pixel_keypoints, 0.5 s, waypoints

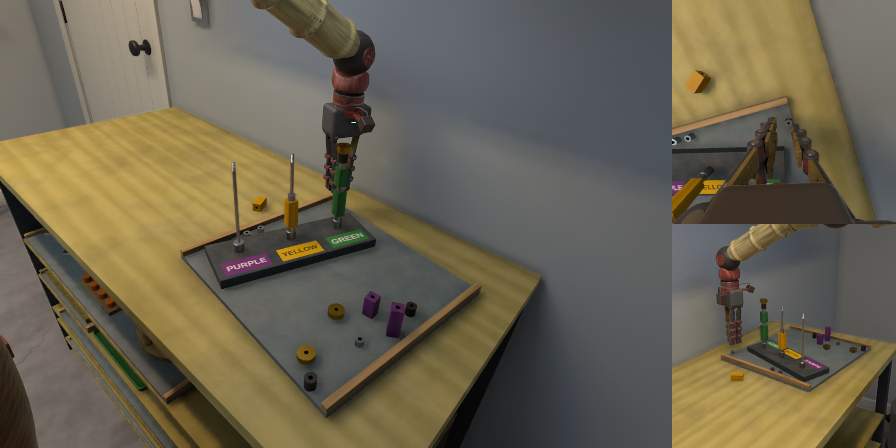R 8 -94 916, -9 84 54, 87 -20 45, 23. Base. Camera 496, 8 -83 -54

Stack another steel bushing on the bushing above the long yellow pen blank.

R511371512497446513513442512 B500500500
